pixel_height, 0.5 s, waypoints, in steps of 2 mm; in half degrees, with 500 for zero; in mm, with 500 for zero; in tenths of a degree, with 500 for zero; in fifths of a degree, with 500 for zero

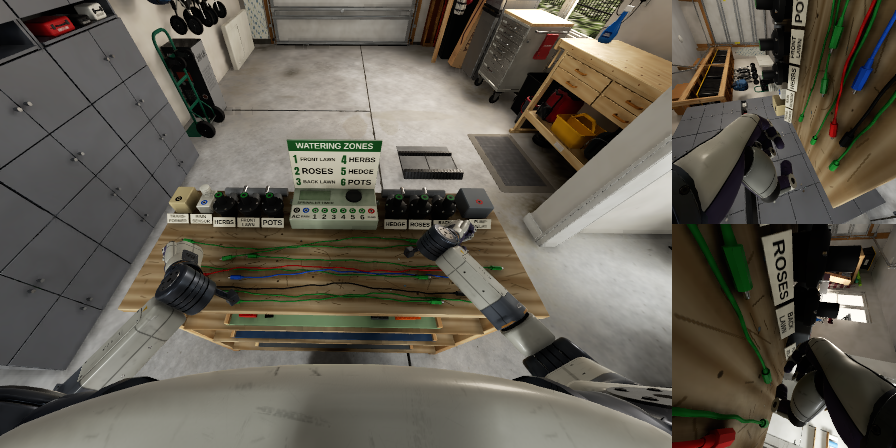R 412 609 374, 77 62 -16, 20 0 98, 9, tips 17 30 106, 18 65 108, 7 43 74, -10 40 66, -21 39 59. L -413 530 257, -79 61 2, -2 0 -100, 10, tips 17 -30 107, 18 -65 108, 6 -44 75, -10 -40 66, -21 -39 60. Base. Head 0 53. Camera 1522, 0 80 60, 100 0 0

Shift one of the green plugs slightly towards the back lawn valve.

R461249442500500500501t500500500i499500500m500500500r500500500l499500499 L175267496500500500501t501500500i500500500m500500500r500500500l500500500 B500500500
